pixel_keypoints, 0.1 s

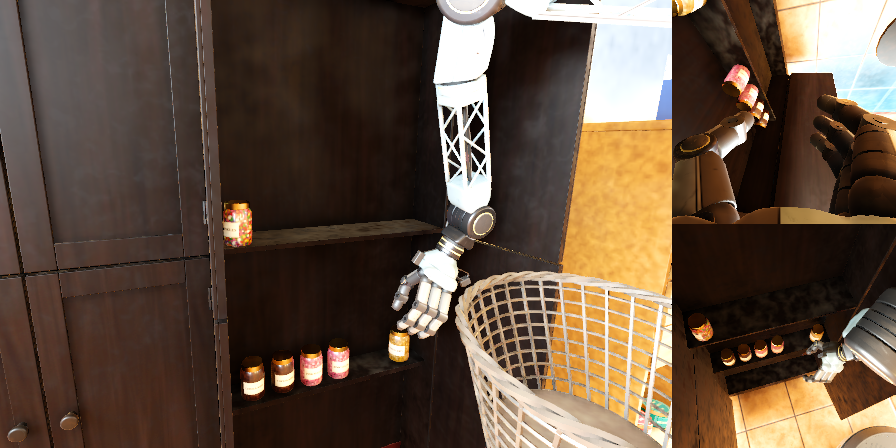R 171 218 909, -50 85 17, 18 30 -94, 82, tips 0 -54 176, 30 51 178, 0 52 178, -30 52 178. Camera 1198, 1 -98 -21

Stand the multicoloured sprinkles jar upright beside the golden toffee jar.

R591559500554606491577639488t500500500i500500500m500500500r500501500
